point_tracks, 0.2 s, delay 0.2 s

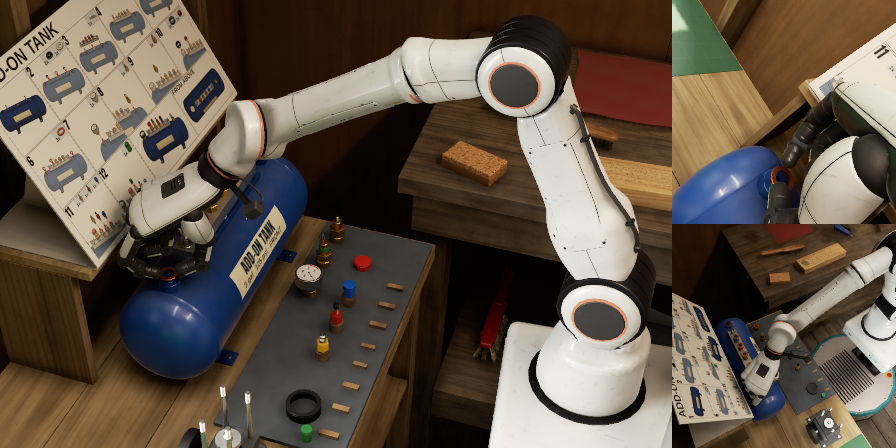R -264 80 1587, -8 75 66, -98 6 -20, 9, tips 25 44 155, 25 85 157, 9 62 95, -14 59 84, -30 57 76. Base. Camera 1263, 1 -78 -63
0: (163.9, 216.2, 1.508)
1: (175.2, 273.7, 1.590)
2: (156.6, 275.0, 1.584)
3: (0.025, 0.044, 0.155)
4: (0.025, 0.085, 0.157)
5: (0.009, 0.062, 0.095)
6: (-0.014, 0.059, 0.084)
7: (-0.030, 0.057, 0.076)
base: (0.000, 0.000, 0.000)

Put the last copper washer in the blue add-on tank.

0: (163.6, 222.1, 1.515)
1: (172.1, 279.2, 1.595)
2: (159.2, 280.1, 1.591)
3: (0.025, 0.047, 0.153)
4: (0.025, 0.082, 0.155)
6: (-0.015, 0.059, 0.084)
7: (-0.030, 0.057, 0.077)
